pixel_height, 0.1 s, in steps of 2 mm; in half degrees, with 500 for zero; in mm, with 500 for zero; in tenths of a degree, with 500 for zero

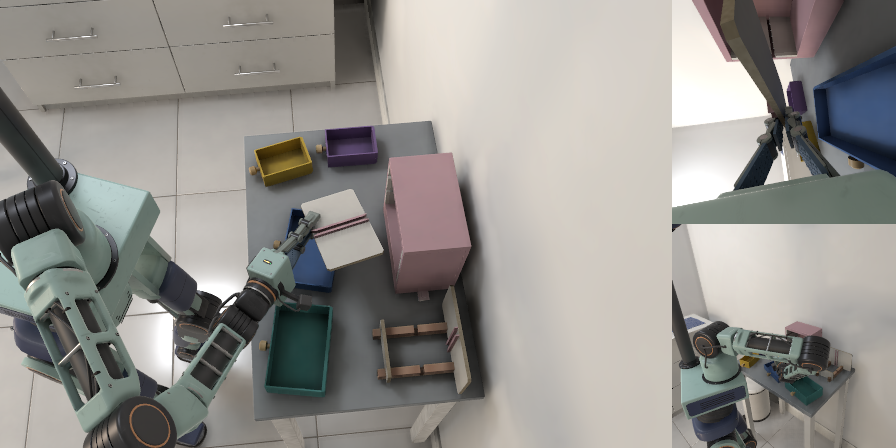R -64 1177 585, 48 19 86, 9 96 -26, 5. Base. Camera 2073, -1 90 44, 100 1 0

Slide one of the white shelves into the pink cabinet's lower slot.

R317218446513513503495 B500500500
